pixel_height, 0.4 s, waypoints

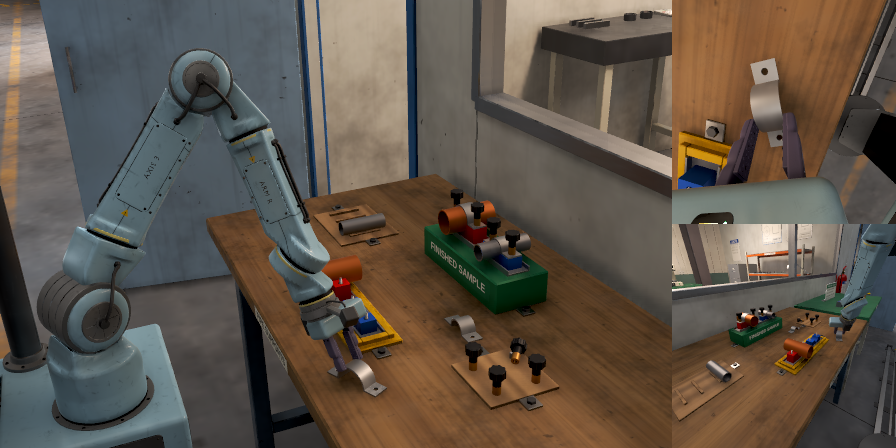R -31 735 1066, 32 90 -30, -69 0 -73, 29. Base. Camera 774, -2 41 91, 100 6 0

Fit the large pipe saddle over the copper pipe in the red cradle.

R339330099520536494471 B500500500
